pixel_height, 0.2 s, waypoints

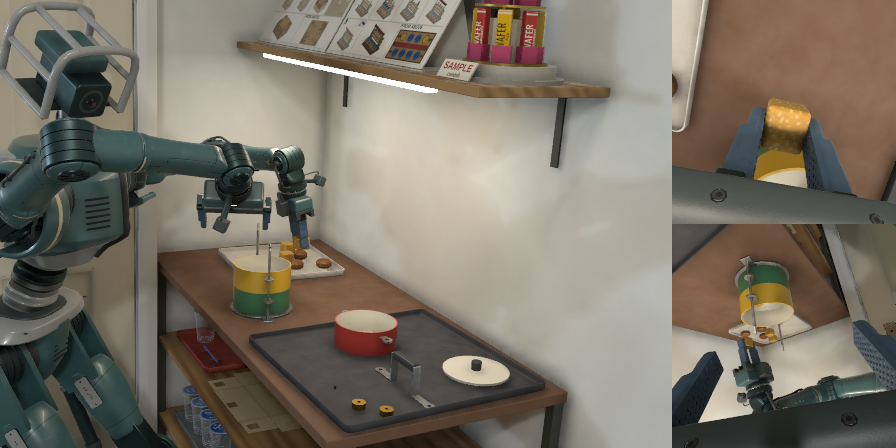R -178 435 1622, -6 70 71, -100 0 -8, 110. L -56 577 2004, 17 98 9, 46 0 -89, 32. Base. Camera 725, 1 26 97, 100 -5 0

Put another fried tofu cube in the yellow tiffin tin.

R234221290499500499500 L278247148500500501499 B500500500
